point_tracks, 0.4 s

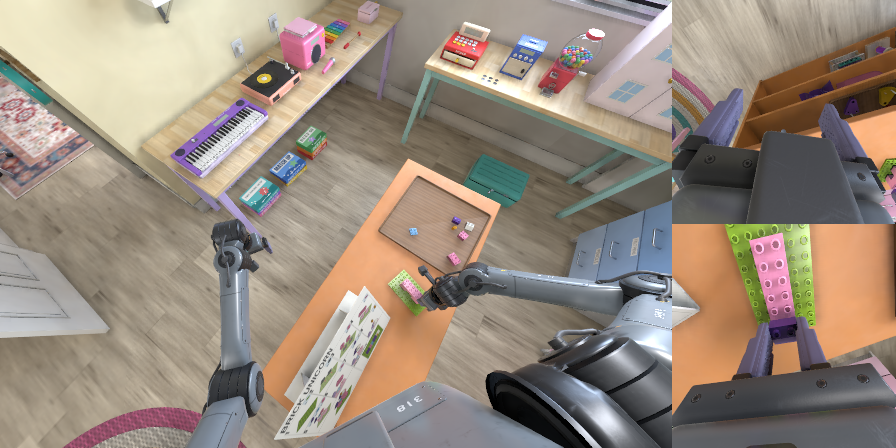R 328 276 828, 0 40 91, 78 -57 25, 30. L -286 109 795, 0 40 92, 92 -36 16, 94. Base. Camera 1731, 0 -40 -92
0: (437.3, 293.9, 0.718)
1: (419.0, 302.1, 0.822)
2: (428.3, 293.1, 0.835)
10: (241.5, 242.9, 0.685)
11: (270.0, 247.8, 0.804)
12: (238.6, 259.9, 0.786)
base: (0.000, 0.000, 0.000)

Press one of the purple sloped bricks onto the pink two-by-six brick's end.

0: (435.9, 294.3, 0.729)
1: (420.8, 299.6, 0.836)
2: (424.4, 296.1, 0.842)
10: (241.5, 243.0, 0.685)
11: (269.9, 247.9, 0.804)
12: (238.5, 260.0, 0.786)
